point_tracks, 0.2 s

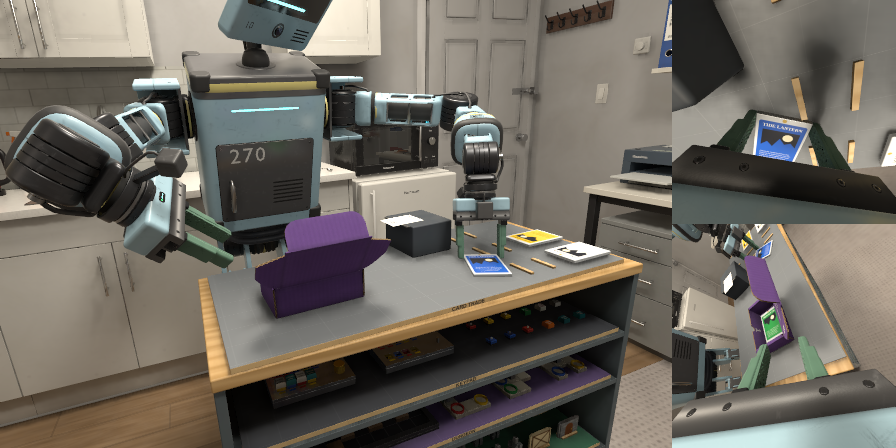R -160 31 545, 63 45 64, 26 65 -71, 40. L 321 64 870, 3 100 7, 99 -2 -12, 74. Base. Camera 343, -5 -96 -28
0: (138.6, 203.2, 0.468)
1: (219.1, 230.6, 0.566)
2: (221.1, 260.6, 0.523)
10: (479.3, 197.5, 0.862)
11: (501.6, 251.4, 0.864)
12: (457.8, 251.9, 0.876)
base: (0.000, 0.000, 0.000)

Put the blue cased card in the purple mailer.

0: (138.8, 203.4, 0.468)
1: (219.3, 230.9, 0.566)
2: (221.3, 260.9, 0.523)
10: (479.5, 197.5, 0.862)
11: (500.6, 251.4, 0.864)
12: (459.2, 251.9, 0.875)
